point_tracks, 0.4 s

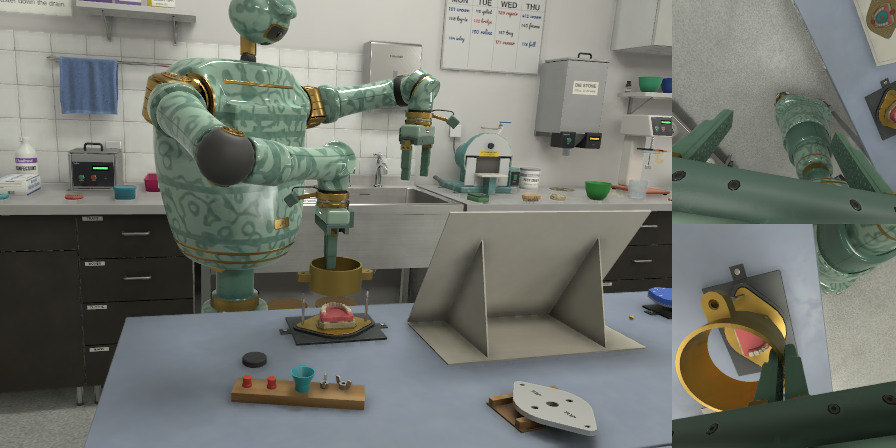R -13 81 1146, -4 98 21, -25 -22 94, 4. L 200 -128 1370, -4 98 21, -51 16 -84, 110. Base. Camera 443, 4 -98 -20
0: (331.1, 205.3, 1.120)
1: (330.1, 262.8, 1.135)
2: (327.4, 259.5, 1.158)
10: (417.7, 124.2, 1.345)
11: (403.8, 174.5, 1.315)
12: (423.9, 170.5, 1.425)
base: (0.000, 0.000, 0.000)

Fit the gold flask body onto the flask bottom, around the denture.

0: (332.0, 210.3, 1.125)
1: (331.0, 267.5, 1.138)
2: (328.7, 265.0, 1.157)
10: (417.6, 124.2, 1.346)
11: (403.8, 174.5, 1.316)
12: (423.9, 170.6, 1.425)
